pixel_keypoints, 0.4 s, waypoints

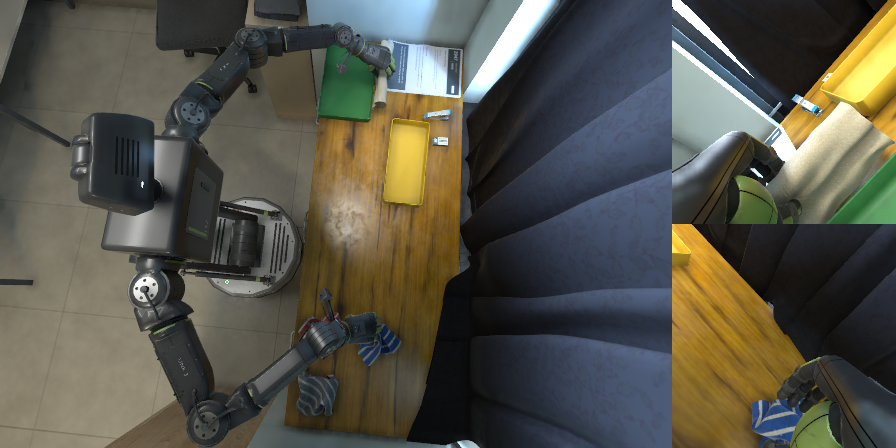R 70 281 988, 0 20 98, 99 -14 3, 44, tips 15 18 124, 21 76 125, 4 76 125, -13 77 121, -28 79 110. L 171 -545 1229, 31 14 94, -92 -23 33, 15, tips 17 -33 124, 21 -64 125, 4 -63 124, -13 -60 122, -27 -61 109. Base. Camera 1922, 0 -20 -98

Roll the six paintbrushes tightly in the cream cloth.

R526647500511644500534638500t500502500i500500500m500500500r500500500l500499500 L535250509540279505546279508t500492498i500505499m500501500r500501500l500500500 B501500500
